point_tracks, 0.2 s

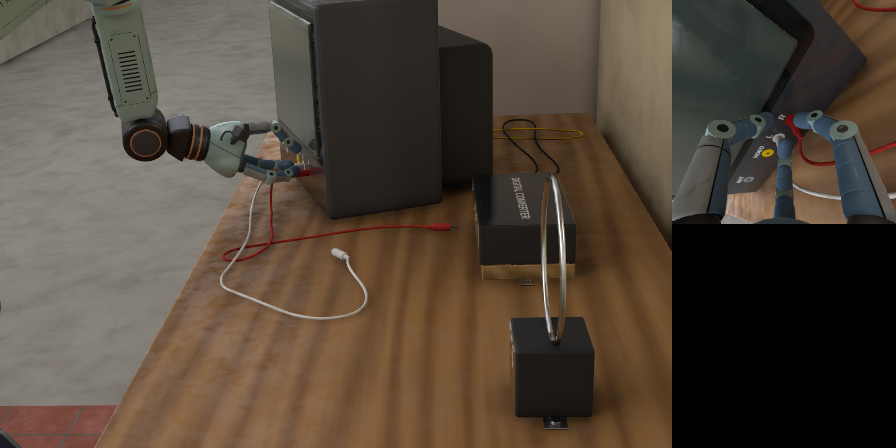R -78 -108 1691, 92 16 35, -26 93 25, 29, tips 0 -22 147, 19 11 147, -21 13 147. Base. Camera 569, -6 -93 -35
0: (221.5, 146.5, 1.649)
1: (292.7, 145.8, 1.685)
2: (285.7, 173.3, 1.697)
3: (0.000, -0.022, 0.147)
4: (0.019, 0.011, 0.147)
5: (-0.021, 0.013, 0.147)
base: (0.000, 0.000, 0.000)

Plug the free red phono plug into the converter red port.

0: (218.1, 135.8, 1.613)
1: (290.5, 140.3, 1.651)
2: (281.7, 167.3, 1.662)
5: (-0.020, 0.011, 0.147)
